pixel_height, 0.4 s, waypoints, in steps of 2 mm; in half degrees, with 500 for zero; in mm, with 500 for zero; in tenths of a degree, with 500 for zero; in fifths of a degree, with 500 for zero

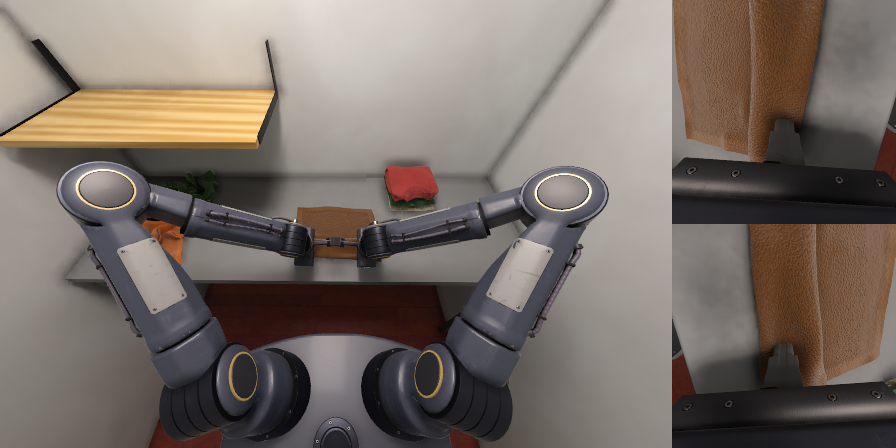R 78 642 384, -10 90 42, 1 -42 91, 0. L -80 641 387, 11 90 42, -1 42 -91, 0. Base. Head 0 52. Camera 1467, 0 79 61, 100 0 0

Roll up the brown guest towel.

R358238413500500500501 L312238413500500500501 B500500500 E501499
